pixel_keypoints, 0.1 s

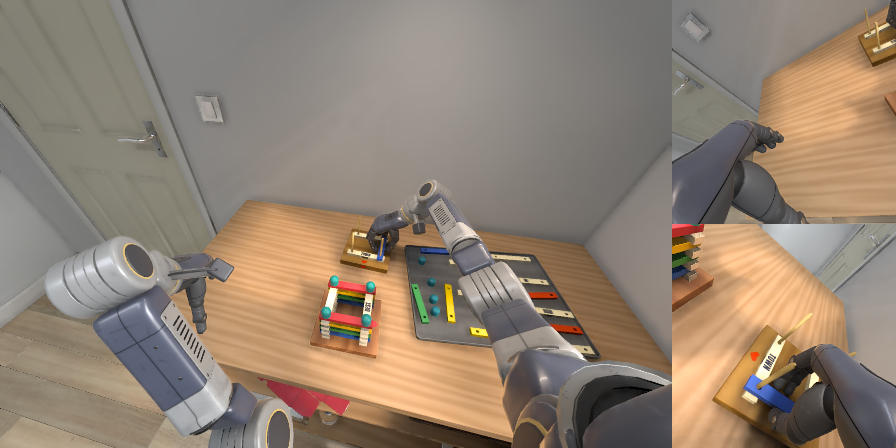R 147 75 823, 0 77 64, -96 -17 21, 22, tips 14 28 124, 24 65 125, 6 66 125, -10 40 60, -22 39 54. L -242 142 491, 0 77 64, 13 63 -76, 96, tips 15 12 123, 21 -106 124, 4 -106 125, -13 -107 122, -28 -104 102. Base. Camera 626, 0 -77 -64

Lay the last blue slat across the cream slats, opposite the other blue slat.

R549489500552535499537531501t500499501i500501500m500500500r500500503l500500503 L351544500 B500500500
